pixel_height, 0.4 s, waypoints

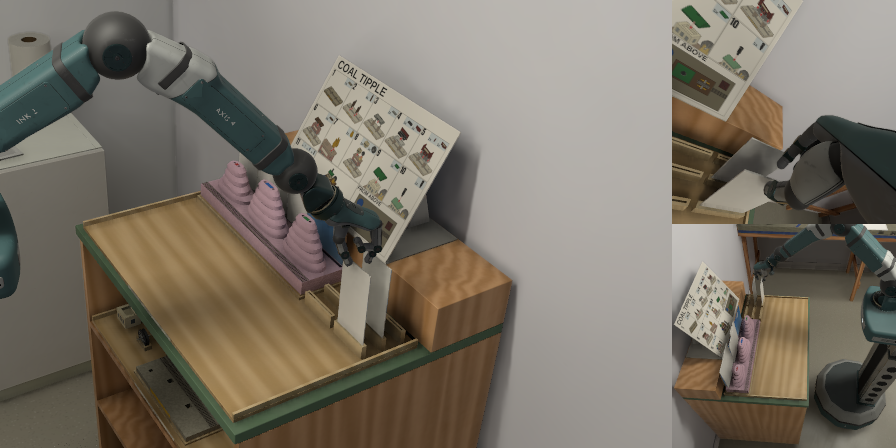R 110 948 1375, 8 100 1, 97 -9 21, 10, tips 15 29 124, 15 65 125, 7 43 74. Camera 1161, 4 54 84, 100 -7 0

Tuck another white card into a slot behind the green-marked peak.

R356266194500500500491t500506500i501492500m500500500
